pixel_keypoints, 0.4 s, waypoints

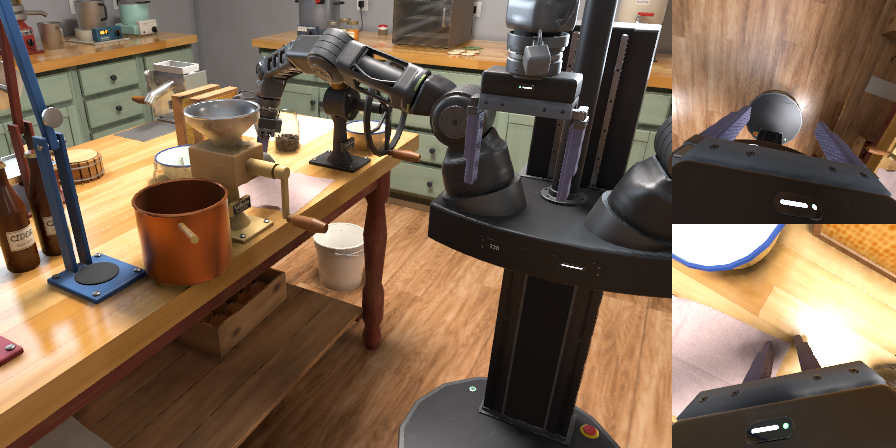R -216 -169 1573, -17 92 36, -21 -39 89, 36. L 240 -57 742, 0 89 45, -86 -22 45, 110. Camera 1427, 0 -89 -45

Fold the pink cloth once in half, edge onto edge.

R428349501423412511423410491 L691301500
